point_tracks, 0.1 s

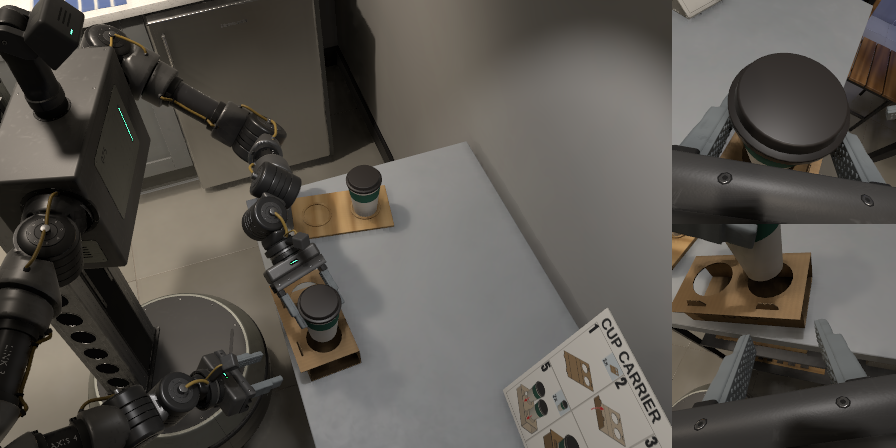R -133 275 1257, 67 -8 73, 62 59 -51, 55. L -30 167 1290, 52 85 -3, -82 49 -31, 76. Camera 2081, -7 -61 -79
0: (213.1, 385.1, 1.169)
1: (253.5, 355.0, 1.276)
2: (276.1, 383.1, 1.238)
10: (287.0, 256.6, 1.294)
11: (298.6, 322.9, 1.275)
12: (339.5, 296.6, 1.305)

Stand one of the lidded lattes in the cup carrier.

0: (213.0, 384.9, 1.169)
1: (253.3, 354.8, 1.276)
2: (275.9, 382.8, 1.238)
10: (287.9, 263.6, 1.314)
11: (300.2, 328.4, 1.296)
12: (338.8, 303.4, 1.324)
